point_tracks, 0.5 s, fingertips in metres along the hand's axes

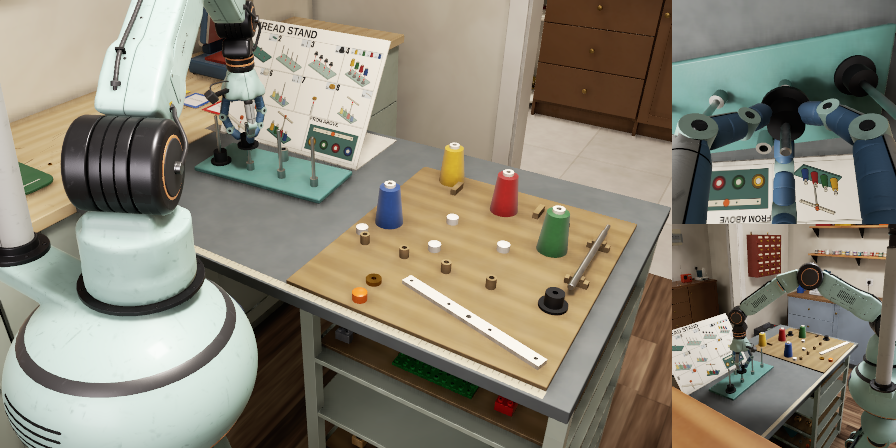R -196 -201 1468, 3 85 53, -36 -49 80, 24, tips 0 -19 146, 19 11 146, -16 10 146. Base. Camera 707, -2 -85 -53
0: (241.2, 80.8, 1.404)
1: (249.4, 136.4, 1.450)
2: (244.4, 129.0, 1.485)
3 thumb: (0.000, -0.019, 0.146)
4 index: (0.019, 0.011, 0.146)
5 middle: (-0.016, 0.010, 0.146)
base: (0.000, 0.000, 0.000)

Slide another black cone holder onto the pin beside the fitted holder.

0: (242.9, 97.1, 1.423)
1: (250.0, 150.1, 1.475)
2: (246.7, 145.0, 1.498)
3 thumb: (0.000, -0.008, 0.141)
4 index: (0.002, 0.001, 0.138)
5 middle: (0.000, 0.002, 0.138)
